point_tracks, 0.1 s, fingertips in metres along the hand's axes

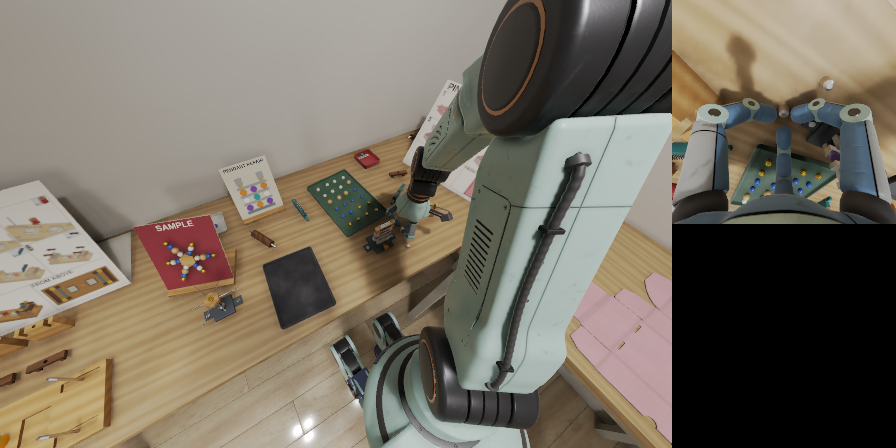R 214 11 705, 1 58 82, -88 40 -27, 19, tips 0 -18 133, 15 8 132, -16 9 132. Base. Head -28 55. Camera 605, 0 -57 -82
0: (413.5, 201.7, 0.607)
1: (407.8, 224.1, 0.711)
2: (397.9, 229.1, 0.700)
3 thumb: (0.000, -0.018, 0.133)
4 index: (0.015, 0.008, 0.132)
5 middle: (-0.016, 0.009, 0.132)
base: (0.000, 0.000, 0.000)
head: (-0.488, 0.961)

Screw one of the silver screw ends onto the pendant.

0: (413.1, 202.7, 0.611)
1: (407.4, 224.9, 0.714)
2: (397.6, 229.9, 0.704)
